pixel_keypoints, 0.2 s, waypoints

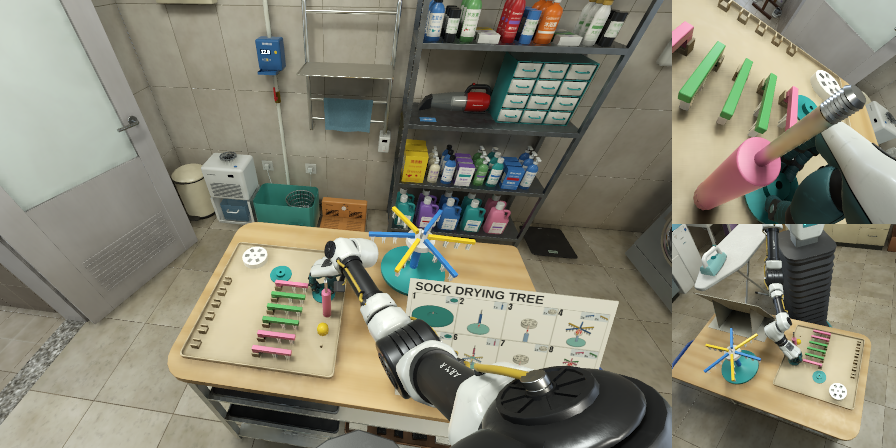R -38 202 910, 0 74 67, -92 -26 29, 22, tips 15 27 124, 24 64 125, 6 64 125, -10 42 57, -22 42 51. Base. Head -30 42. Camera 790, 0 -74 -67

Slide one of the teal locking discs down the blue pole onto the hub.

R486542468492586473484581468t502516495i499492497m500494498r499501499l501499500 B500500500
